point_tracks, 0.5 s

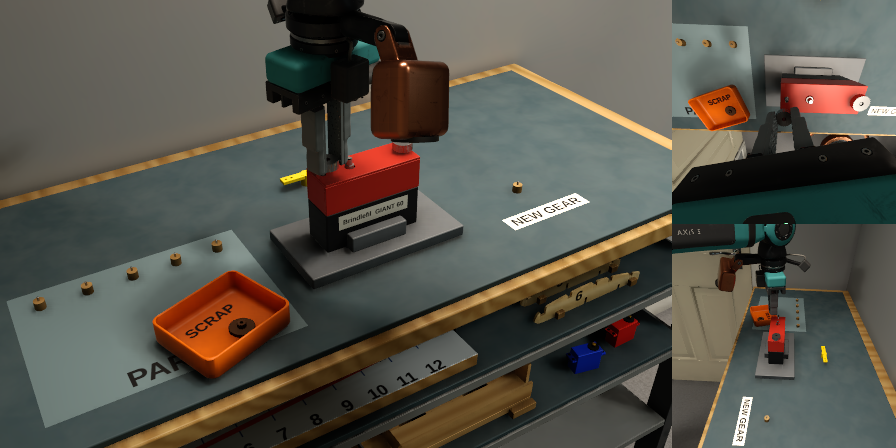R -9 -70 769, 2 83 56, 71 -40 57, 20. Camera 520, -2 -83 -56
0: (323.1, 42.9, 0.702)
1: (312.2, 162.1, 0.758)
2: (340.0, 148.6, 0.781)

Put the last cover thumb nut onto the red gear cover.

0: (316.8, 37.4, 0.716)
1: (310.8, 154.9, 0.772)
2: (330.8, 141.4, 0.795)
